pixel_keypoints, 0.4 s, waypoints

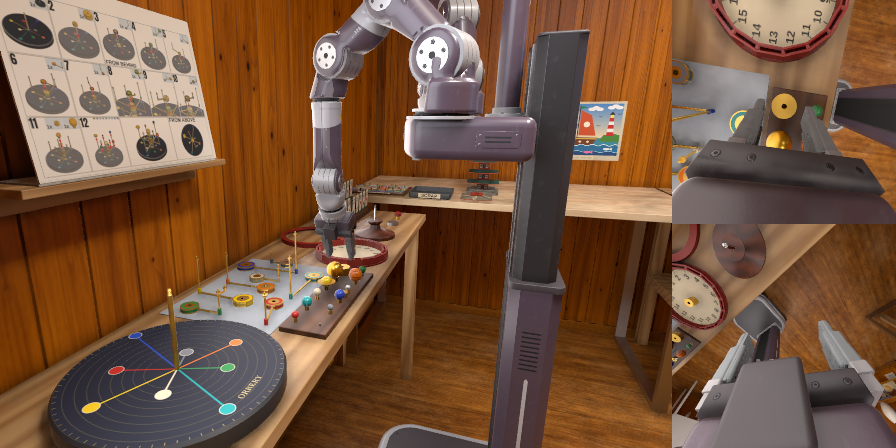R 310 -235 1458, 0 97 24, 75 -16 65, 94. L 12 76 1133, 14 80 58, 93 9 -35, 52. Base. Camera 426, 0 -97 -24

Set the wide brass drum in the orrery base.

R590344500578399500598396500 L499512512517565513492561512 B500500500
